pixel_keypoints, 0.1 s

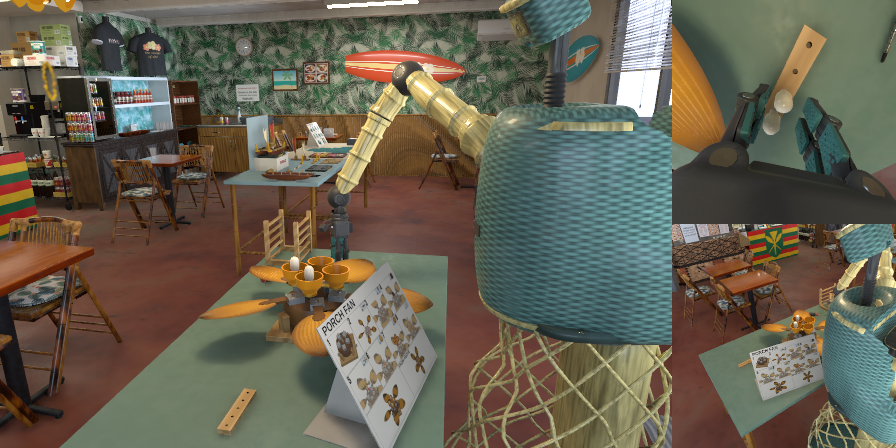R 14 123 1844, 2 96 27, -29 -25 92, 45. Base. Camera 1491, -2 -96 -27

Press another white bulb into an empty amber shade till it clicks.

R503505501505555501501546501 B500500500
